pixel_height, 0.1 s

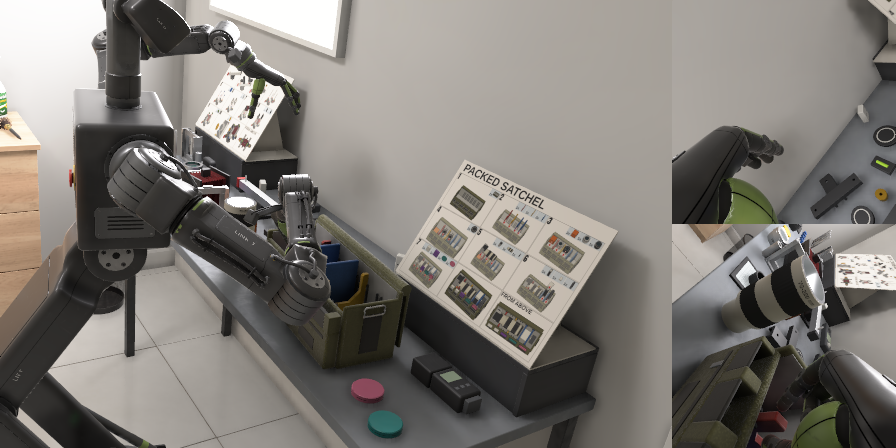R -21 672 1481, 32 92 21, -45 -5 89, 13, tips 15 27 124, 16 67 125, 6 44 66, -10 41 60, -22 40 54. L -109 442 1785, 17 99 4, -97 17 -17, 96, tips 15 12 123, 21 -106 124, 4 -106 125, -13 -107 122, -28 -104 102. Base. Camera 814, 5 38 92, 99 -12 0

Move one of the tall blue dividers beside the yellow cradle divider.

R291244141500500500499t499500500i500500500m500500505r500499505l500500501 L273111372t500500500
